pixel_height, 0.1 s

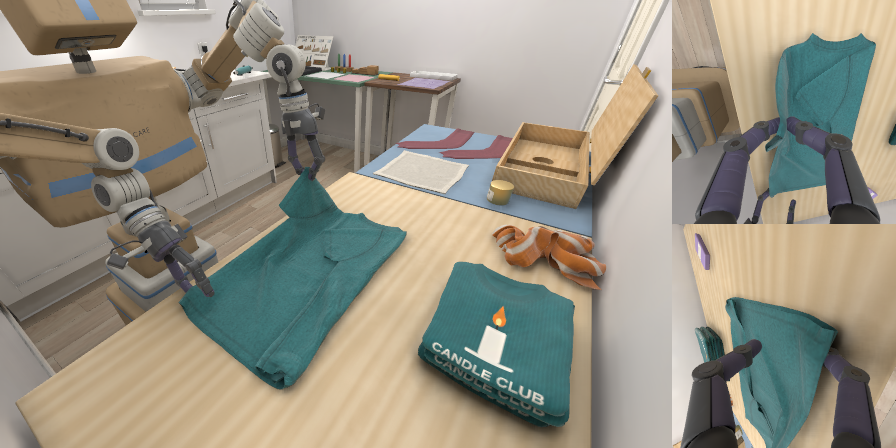R -255 428 397, 58 71 -41, -58 70 41, 52, tips 0 -34 146, 0 34 146. L -70 319 665, 12 99 -9, 81 -15 -56, 0, tips 0 9 144, 0 -6 145. Base. Camera 468, -1 57 82, 100 1 0

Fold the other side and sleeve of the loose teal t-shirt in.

R201293037501500502487t500506500i500493500 L307174148t500477486i500534477 B500500500
